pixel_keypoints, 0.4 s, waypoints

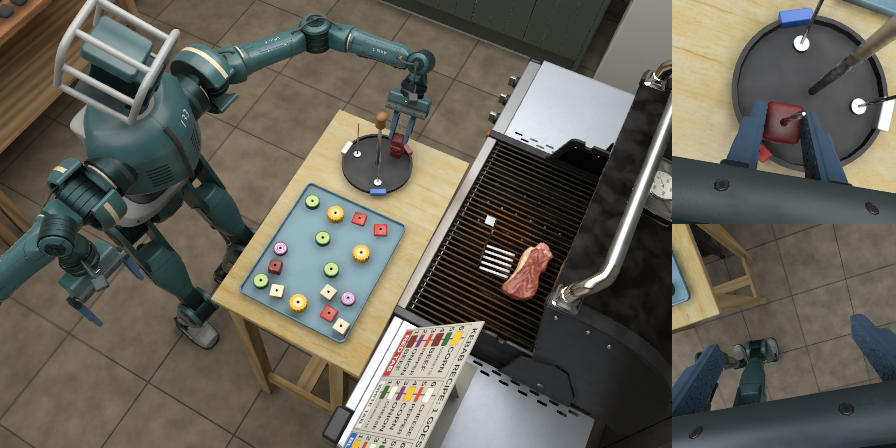R -443 148 1257, 24 61 75, -56 72 -41, 110. L 172 -238 1695, -23 86 46, -91 -36 20, 30. Base. Camera 1453, 0 -49 -87

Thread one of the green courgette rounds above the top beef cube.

R250557500 L574307500549363501574375499
